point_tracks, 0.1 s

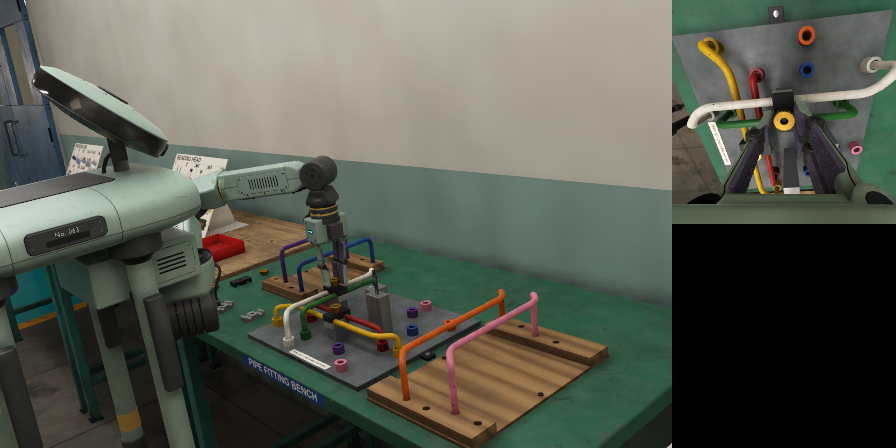R -6 122 1582, 13 96 26, 83 -25 50, 24. Base. Camera 652, -13 -95 -27
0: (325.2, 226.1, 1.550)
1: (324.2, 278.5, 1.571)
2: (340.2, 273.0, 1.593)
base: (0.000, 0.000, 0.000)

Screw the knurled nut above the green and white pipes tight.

0: (325.3, 226.1, 1.550)
1: (323.6, 277.0, 1.581)
2: (340.8, 274.4, 1.583)
